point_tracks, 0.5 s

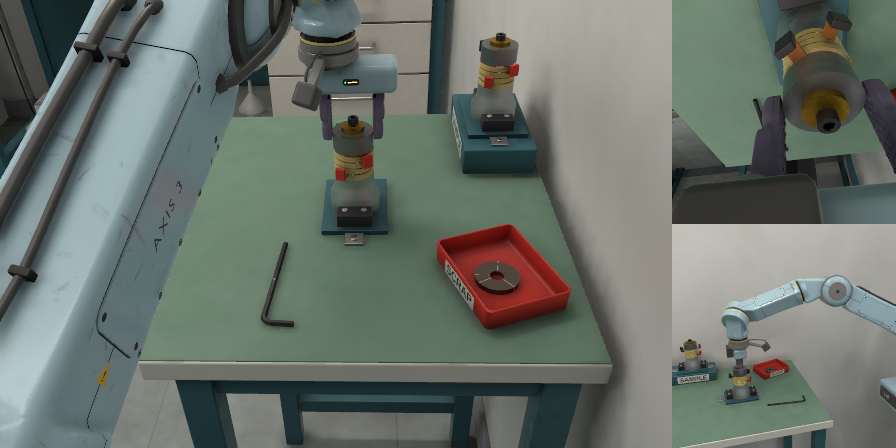R -4 -117 802, 4 81 59, 100 -1 -5, 49. Camera 504, -4 -80 -60
0: (326.7, 31.6, 0.732)
1: (303.4, 128.0, 0.804)
2: (359.7, 126.8, 0.800)

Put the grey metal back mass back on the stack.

0: (326.7, 33.3, 0.733)
1: (297.5, 129.6, 0.805)
2: (365.9, 128.0, 0.801)
